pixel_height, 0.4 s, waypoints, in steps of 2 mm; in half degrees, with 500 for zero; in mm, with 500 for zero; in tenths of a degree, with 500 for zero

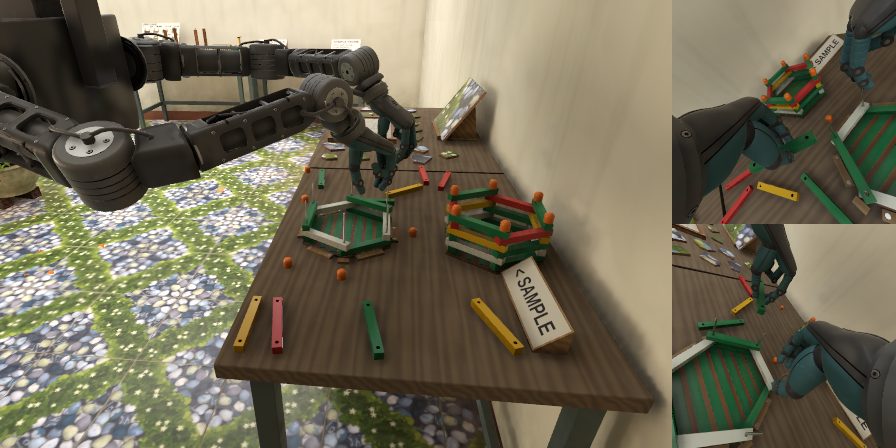R 68 337 782, 3 100 2, 86 -4 52, 29, tips 15 25 124, 24 69 126, 6 69 126, -10 40 66. L 136 333 950, 0 100 0, -88 0 47, 11, tips 15 -33 124, 24 -58 126, 6 -60 125, -10 -43 56. Base. Camera 1280, 0 48 88, 100 1 0

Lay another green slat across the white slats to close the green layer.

R370184471500500500501t500500500i500501500m500500500r500500499 L393155474500500500489t504482494i498510496m500508496r500500500 B495547419
